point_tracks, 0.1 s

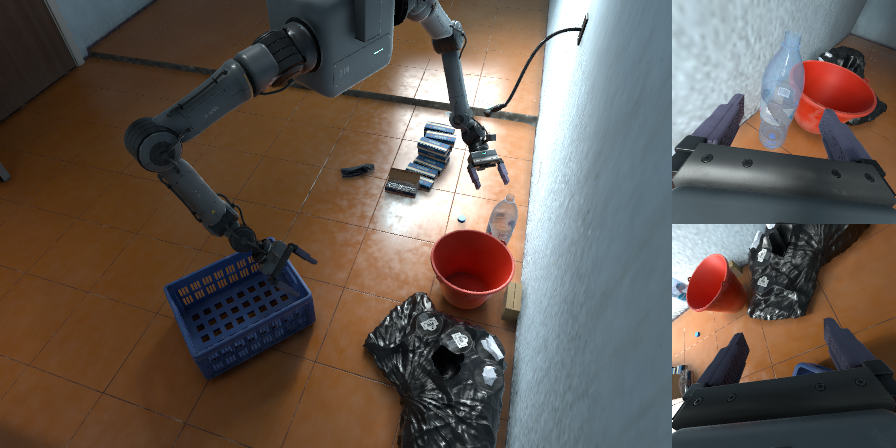R -92 150 1308, 77 54 34, -45 84 -31, 94. L 548 -145 1624, 19 89 -41, -98 17 -9, 94. Base. Camera 1398, -5 -67 -74
0: (267.8, 254.0, 1.267)
1: (311.9, 258.6, 1.325)
2: (292.8, 293.8, 1.290)
10: (479.9, 153.4, 1.674)
11: (475.5, 184.3, 1.618)
12: (506.3, 179.0, 1.629)
base: (0.000, 0.000, 0.000)

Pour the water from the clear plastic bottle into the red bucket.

0: (267.9, 254.1, 1.266)
1: (312.0, 258.7, 1.325)
2: (292.9, 293.9, 1.290)
10: (483.8, 164.1, 1.669)
11: (478.3, 195.2, 1.615)
12: (509.6, 190.6, 1.623)
